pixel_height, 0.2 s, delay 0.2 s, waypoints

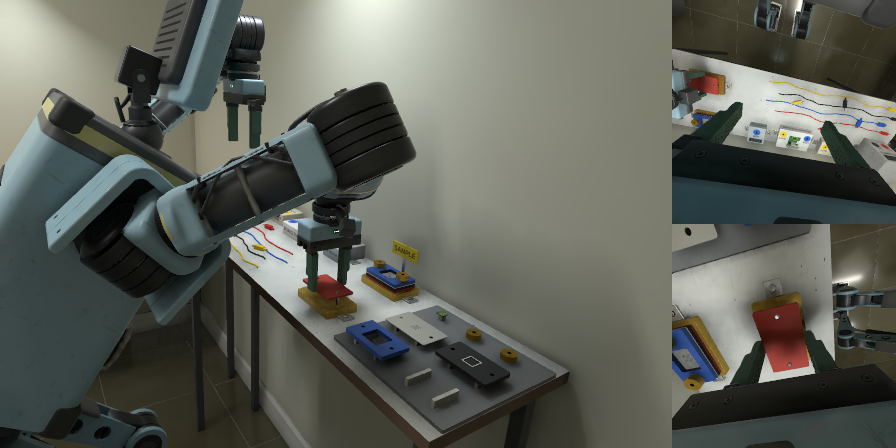R 2 355 798, 0 100 0, -84 0 -54, 55. L -190 119 980, 0 100 0, -54 0 84, 110. Base. Camera 402, 2 29 96, 100 -5 0

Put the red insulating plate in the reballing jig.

R326283041500501500496 L242138283 B500500500
